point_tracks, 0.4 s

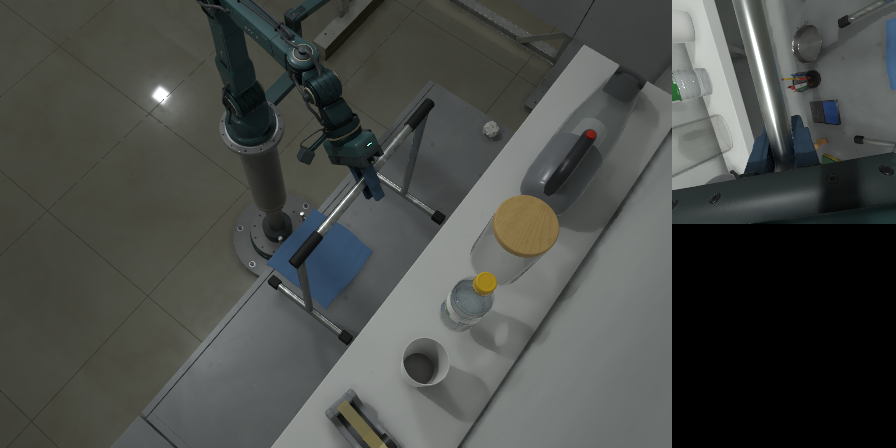R 70 -60 1113, 42 80 42, -55 -14 82, 19. Camera 2313, 0 -36 -93
0: (345.9, 136.6, 1.063)
1: (378.4, 192.4, 1.097)
2: (366.1, 190.4, 1.129)

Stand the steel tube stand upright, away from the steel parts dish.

0: (307.1, 176.3, 1.031)
1: (338.7, 231.9, 1.072)
2: (332.8, 230.2, 1.089)
